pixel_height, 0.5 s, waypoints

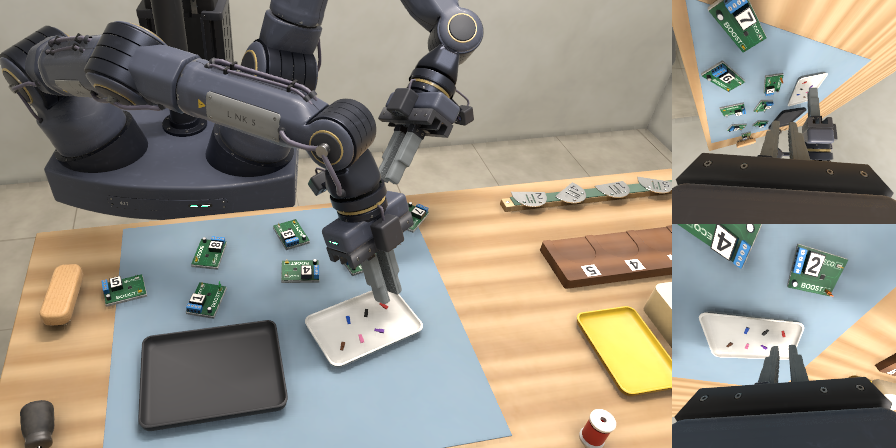R 89 591 534, 31 92 -25, 72 -5 70, 13. L 95 510 683, -41 62 -67, 53 -43 -73, 12. Camera 636, 2 67 75, 100 -4 0

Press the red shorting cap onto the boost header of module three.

R387294032494493502500 L390172125503493515500
